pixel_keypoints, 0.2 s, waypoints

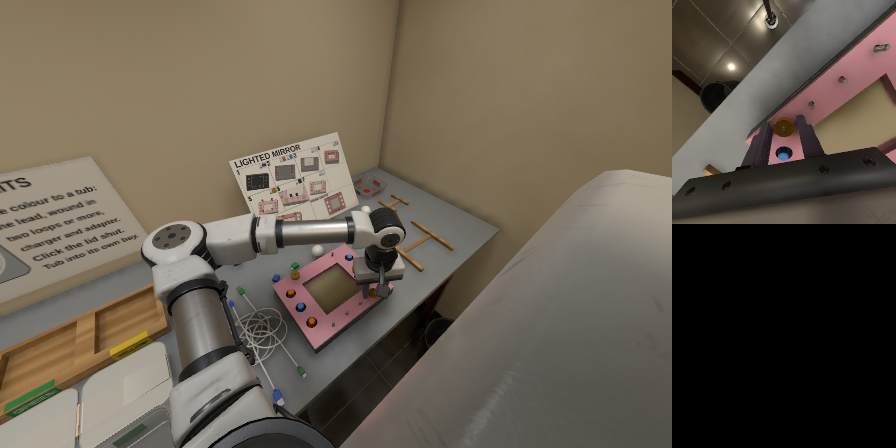R 98 178 601, 0 76 65, -99 10 -11, 34. Base. Head -38 40. Camera 573, 0 -76 -65

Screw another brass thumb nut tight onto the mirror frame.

R543550486547594488526598488 B500500500
